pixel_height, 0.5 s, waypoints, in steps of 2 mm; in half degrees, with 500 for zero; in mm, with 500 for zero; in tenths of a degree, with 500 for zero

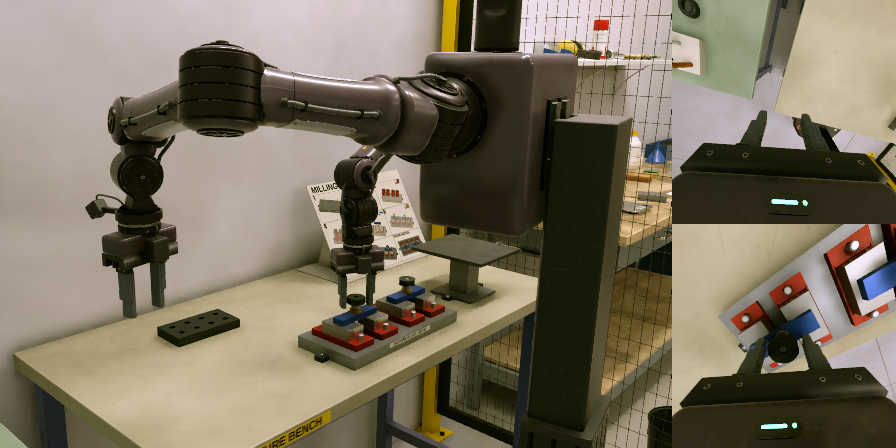R 53 543 1433, 0 100 0, 94 0 34, 52. L -295 392 1006, 0 100 0, 53 0 85, 48. Base. Camera 1500, 0 25 97, 100 -1 0

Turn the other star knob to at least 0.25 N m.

R355300479500500500478 L143303554 B500500500
